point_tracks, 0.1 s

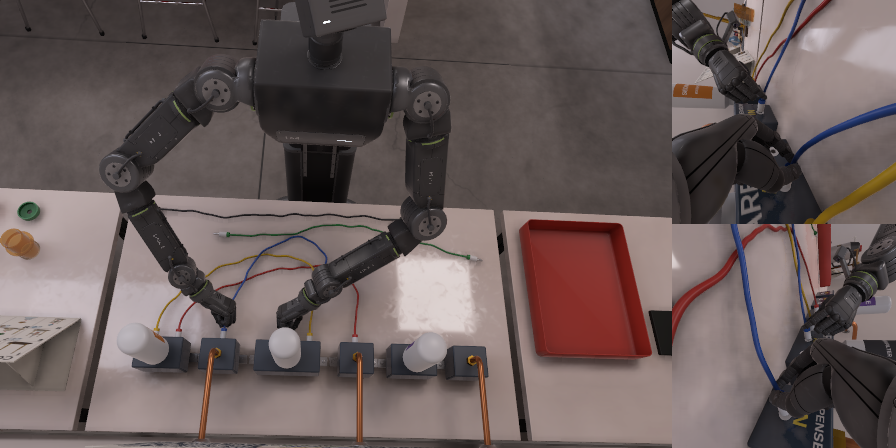R -304 275 1327, -7 88 47, 100 5 5, 0, tips 13 31 104, 15 45 104, 5 37 59, -8 34 53, -18 33 48. L -128 289 1330, -5 87 50, 100 3 4, 0, tips 18 -31 104, 19 -46 105, 6 -37 61, -8 -34 54, -18 -33 49. Base. Camera 1381, 6 -39 -92
0: (222.0, 287.6, 1.270)
1: (220.3, 323.2, 1.326)
2: (227.6, 323.5, 1.327)
3: (0.013, 0.031, 0.104)
4: (0.015, 0.045, 0.104)
5: (0.005, 0.037, 0.059)
6: (-0.008, 0.034, 0.053)
7: (-0.018, 0.033, 0.048)
10: (288.3, 293.7, 1.270)
11: (291.9, 328.4, 1.330)
12: (284.6, 328.3, 1.329)
13: (0.018, -0.031, 0.104)
14: (0.019, -0.046, 0.105)
15: (0.006, -0.037, 0.061)
16: (-0.008, -0.034, 0.054)
17: (-0.018, -0.033, 0.049)
base: (0.000, 0.000, 0.000)

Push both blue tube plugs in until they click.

0: (221.6, 291.1, 1.266)
1: (219.9, 326.5, 1.323)
2: (227.4, 326.8, 1.324)
3: (0.014, 0.046, 0.098)
4: (0.017, 0.031, 0.099)
5: (0.005, 0.037, 0.057)
6: (-0.008, 0.034, 0.051)
7: (-0.017, 0.033, 0.046)
10: (288.2, 297.6, 1.266)
11: (291.9, 332.3, 1.326)
12: (284.6, 332.2, 1.326)
13: (0.016, -0.052, 0.094)
14: (0.018, -0.024, 0.094)
15: (0.006, -0.037, 0.058)
16: (-0.008, -0.034, 0.053)
17: (-0.017, -0.034, 0.047)
